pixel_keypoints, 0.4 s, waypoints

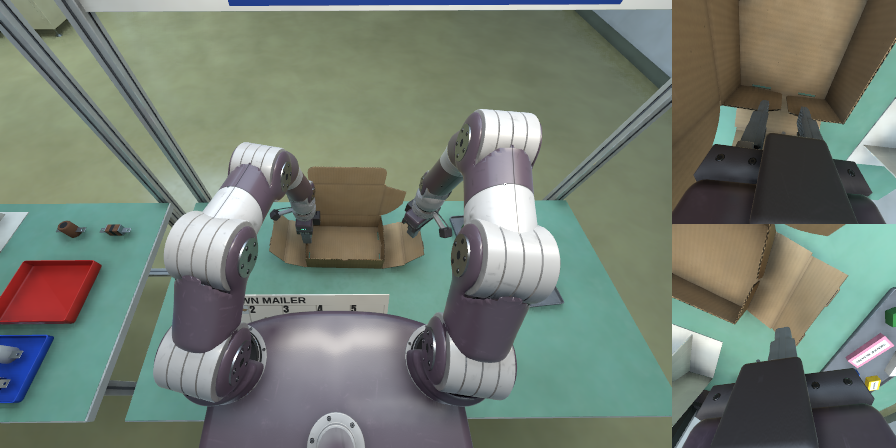R 236 25 845, -1 52 85, 79 -52 33, 0. L -95 32 926, -1 54 84, -2 84 -54, 43. Base. Head 0 58. Camera 888, 0 -53 -85

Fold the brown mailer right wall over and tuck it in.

R617485515595516515601516510 L468485510470529505472501512 B500500500 E500499
